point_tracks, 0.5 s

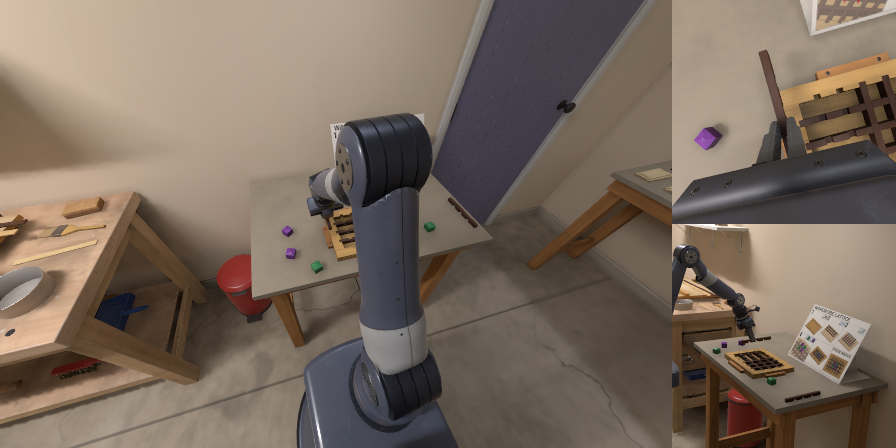R -37 -35 811, -3 31 95, 96 -25 11, 11. Base. Camera 653, 0 -68 -73
0: (324.2, 199.5, 0.697)
1: (320.7, 214.3, 0.810)
2: (329.0, 212.1, 0.813)
base: (0.000, 0.000, 0.000)

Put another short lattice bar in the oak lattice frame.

0: (358.6, 209.3, 0.684)
1: (353.0, 222.1, 0.798)
2: (358.4, 220.5, 0.800)
